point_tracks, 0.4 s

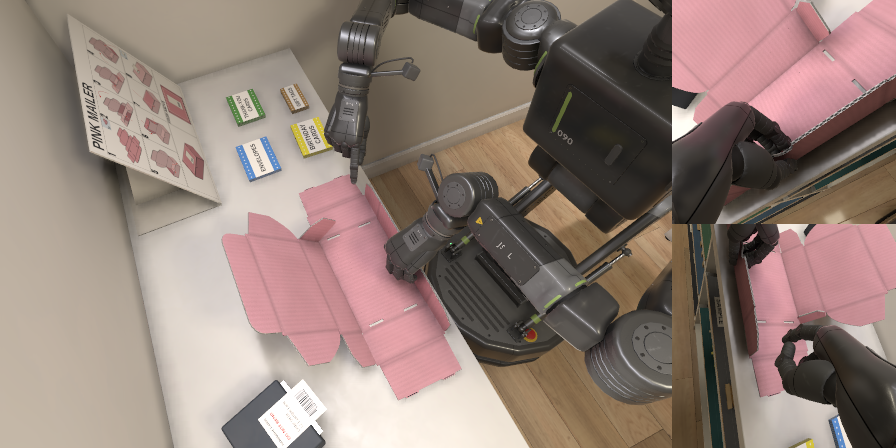R 40 -149 885, 6 42 91, -27 88 -39, 0, tips 33 78 94, 29 110 121, 6 40 64, -10 38 59, -22 37 54. L 139 72 825, 17 45 88, 91 -42 4, 0, tips 16 -41 124, 22 -53 125, 4 -53 123, -12 -53 121, -27 -52 109. Base. Camera 781, -5 -50 -86
0: (352.7, 116.4, 0.776)
1: (355.1, 149.1, 0.889)
2: (352.7, 156.8, 0.881)
3: (0.033, 0.078, 0.094)
4: (0.029, 0.110, 0.121)
5: (0.006, 0.040, 0.064)
6: (-0.010, 0.038, 0.059)
7: (-0.022, 0.037, 0.054)
10: (403.7, 233.7, 0.720)
11: (409.5, 257.2, 0.826)
12: (400.4, 261.5, 0.825)
13: (0.016, -0.041, 0.124)
14: (0.022, -0.053, 0.125)
15: (0.004, -0.053, 0.123)
16: (-0.012, -0.053, 0.121)
17: (-0.027, -0.052, 0.109)
base: (0.000, 0.000, 0.000)

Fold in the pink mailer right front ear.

0: (374.6, 122.4, 0.811)
1: (374.5, 154.2, 0.923)
2: (372.4, 161.5, 0.915)
10: (403.5, 234.6, 0.725)
11: (409.5, 257.8, 0.831)
12: (400.6, 262.1, 0.830)
13: (0.018, -0.065, 0.113)
14: (0.021, -0.043, 0.120)
15: (0.005, -0.047, 0.120)
16: (-0.012, -0.049, 0.119)
